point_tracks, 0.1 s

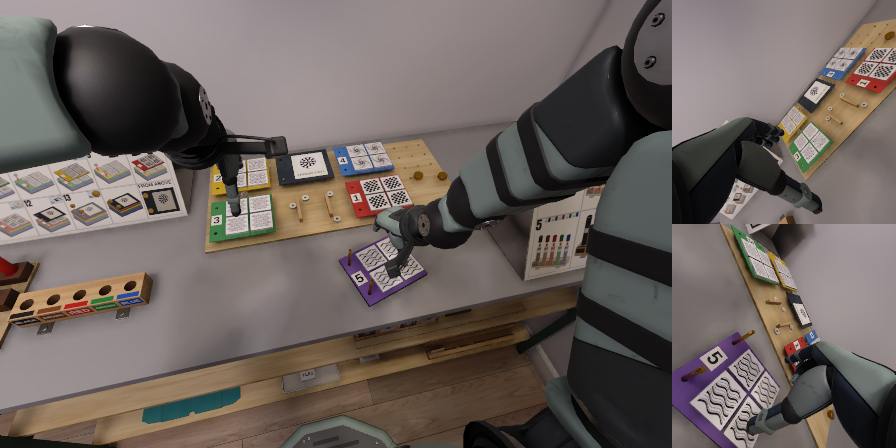R 107 40 599, 10 57 81, -50 -68 54, 58, tips 13 -9 103, 13 86 105, 5 37 62, -8 34 55. L -148 -58 440, 0 63 77, 21 76 -62, 81, tips 13 10 103, 18 -89 104, 3 -89 105, -11 -90 102. Base. Camera 1374, 0 -63 -77
0: (391.8, 205.6, 0.502)
1: (400.2, 257.3, 0.578)
2: (377.1, 229.4, 0.620)
3: (0.013, -0.009, 0.103)
4: (0.013, 0.086, 0.105)
5: (0.005, 0.037, 0.062)
6: (-0.008, 0.034, 0.055)
10: (207.8, 107.8, 0.348)
11: (234.6, 208.6, 0.409)
12: (234.5, 162.3, 0.472)
13: (0.013, 0.010, 0.103)
14: (0.018, -0.089, 0.104)
15: (0.003, -0.089, 0.105)
16: (-0.011, -0.090, 0.102)
base: (0.000, 0.000, 0.000)

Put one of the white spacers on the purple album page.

0: (383.1, 199.5, 0.517)
1: (388.8, 248.7, 0.597)
2: (372.0, 226.1, 0.631)
3: (0.013, 0.002, 0.098)
4: (0.013, 0.077, 0.101)
10: (207.8, 107.9, 0.348)
11: (234.6, 208.7, 0.409)
12: (234.5, 162.3, 0.472)
